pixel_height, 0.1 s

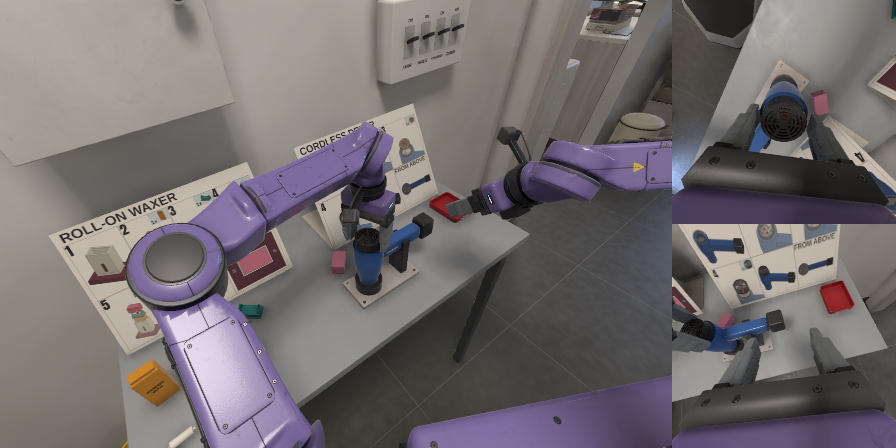R 236 405 489, -32 72 61, 88 0 47, 70. L 31 465 466, 0 100 0, -84 0 55, 69. Base. Camera 640, -5 67 74, 100 8 0

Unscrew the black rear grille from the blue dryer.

R467202235 L367237174500496500505 B500500500
